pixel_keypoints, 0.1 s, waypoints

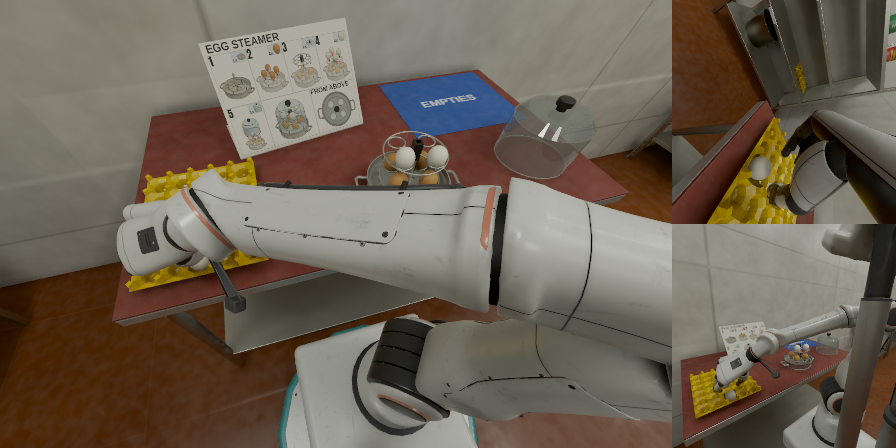R -294 48 555, -14 3 99, -96 22 -14, 33, tips 21 29 177, 22 104 178, 9 62 105, -14 57 94, -30 56 85. Base. Camera 566, 0 -60 -80

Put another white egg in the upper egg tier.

R328550536367538528344547530t500501500i500499500m500500500r500500500l500500500 B500500501
